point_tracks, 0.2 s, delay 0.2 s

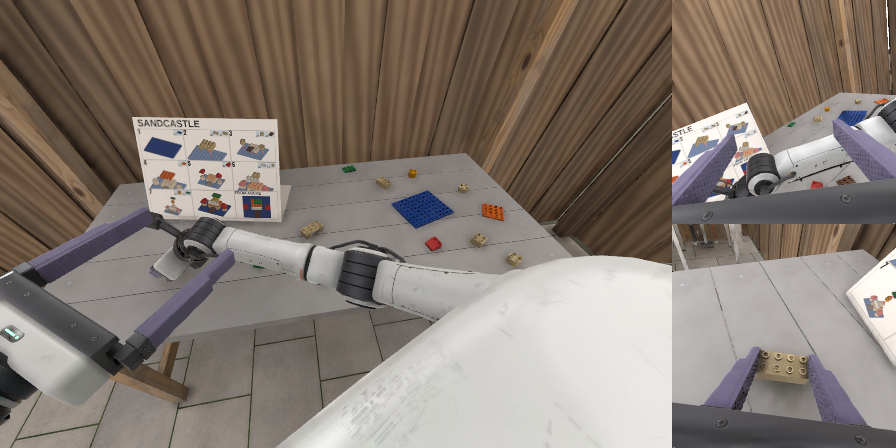R -425 94 624, -72 27 64, 34 -67 66, 62. L -202 20 323, 39 -56 73, 90 39 -18, 128. Base. Camera 560, 0 -70 -72
0: (182.2, 251.0, 0.548)
1: (153.4, 273.5, 0.597)
2: (179.1, 248.2, 0.652)
10: (72.9, 314.7, 0.235)
11: (226.6, 262.3, 0.310)
12: (137.2, 216.5, 0.337)
base: (0.000, 0.000, 0.000)

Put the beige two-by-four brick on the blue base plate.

0: (225.9, 239.5, 0.564)
1: (197.0, 257.4, 0.624)
2: (217.9, 237.8, 0.670)
10: (73.5, 314.3, 0.235)
11: (227.0, 262.1, 0.310)
12: (137.5, 216.4, 0.337)
